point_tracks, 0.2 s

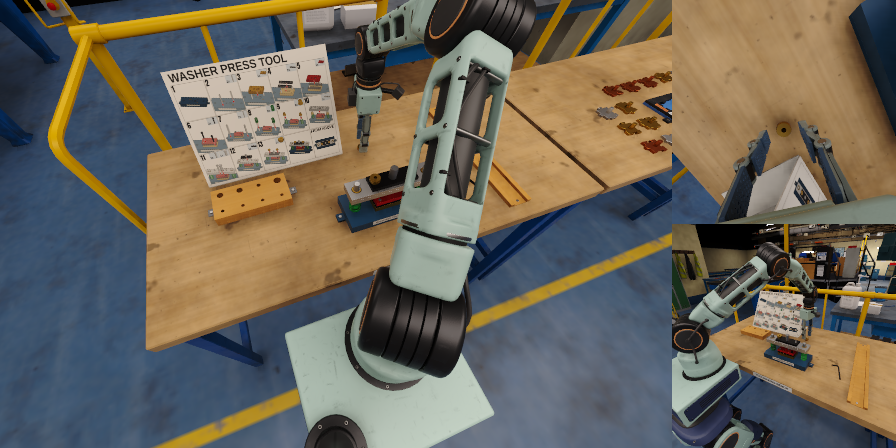R 82 -266 853, 0 53 85, 9 85 -52, 52. Base. Camera 625, 0 -53 -85
0: (364.9, 104.1, 0.751)
1: (359.7, 130.8, 0.872)
2: (362.8, 146.3, 0.835)
base: (0.000, 0.000, 0.000)

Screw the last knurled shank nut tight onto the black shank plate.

0: (364.5, 108.6, 0.763)
1: (359.4, 134.3, 0.884)
2: (362.4, 149.8, 0.846)
